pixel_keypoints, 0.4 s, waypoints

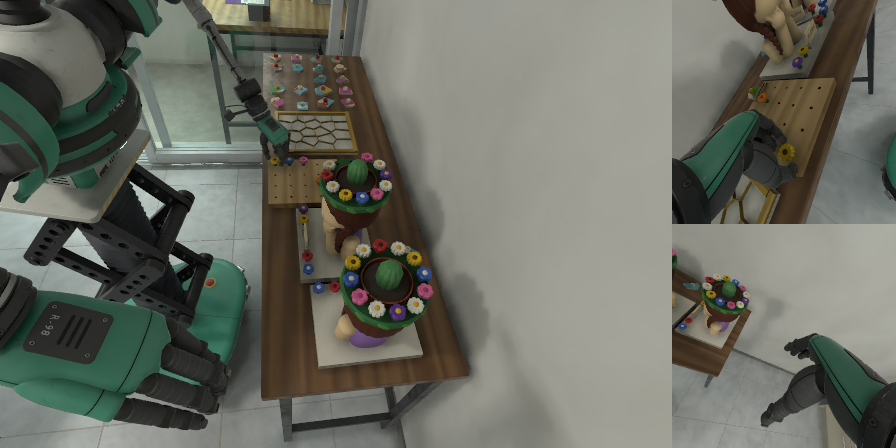R -171 136 333, -10 63 77, 99 11 4, 96, tips 15 -12 123, 21 106 124, 4 106 125, -13 107 122, -28 104 102. L -198 -208 1138, -10 63 77, -84 -47 27, 21, tips 15 -22 124, 15 -73 125, 6 -43 74, -10 -40 66, -22 -39 60. Base. Camera 814, 10 -63 -77

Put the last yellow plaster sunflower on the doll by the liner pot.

R266633500 L437356500434400499442406502t500496500i500506500m500500500r500500499l500500500 B500500500
